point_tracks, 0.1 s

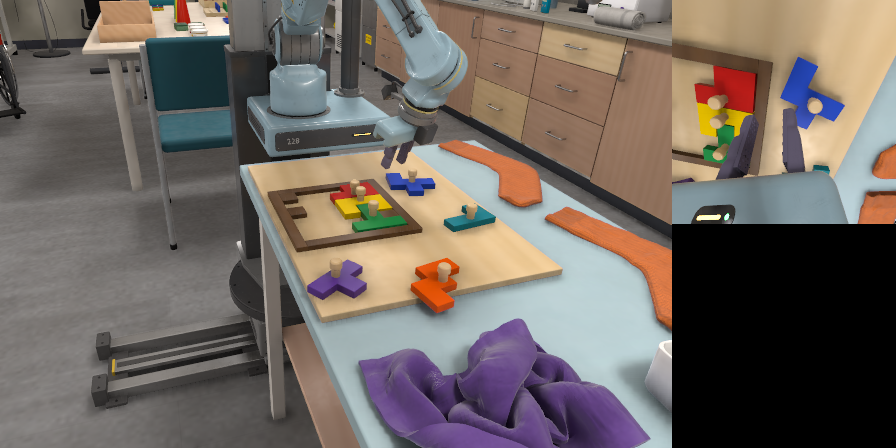R 121 -126 983, -23 71 66, 76 -30 58, 30. Camera 437, 1 -88 -47
0: (420.4, 100.9, 0.904)
1: (389.9, 159.2, 0.969)
2: (408.2, 153.3, 0.998)

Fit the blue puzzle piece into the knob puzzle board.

0: (421.8, 94.2, 0.930)
1: (400.2, 157.9, 0.979)
2: (413.0, 150.5, 1.015)
